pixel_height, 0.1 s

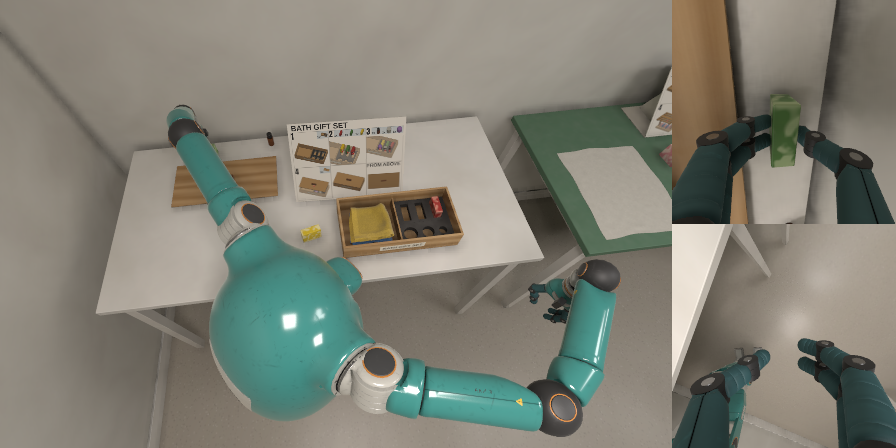R 554 927 270, 0 100 1, 66 1 -75, 30, tips 0 -24 145, 12 23 147, -12 23 147. L -561 1051 987, -4 97 25, -10 -25 96, 22, tips 0 18 144, 12 -20 147, -12 -20 146. Base. Camera 1101, -1 86 50, 100 2 0

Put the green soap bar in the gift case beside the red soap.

R542306175500500500501t500500500i500500500m500500500 L205144067500500500486t500486494i500512496m500513496 B500500500
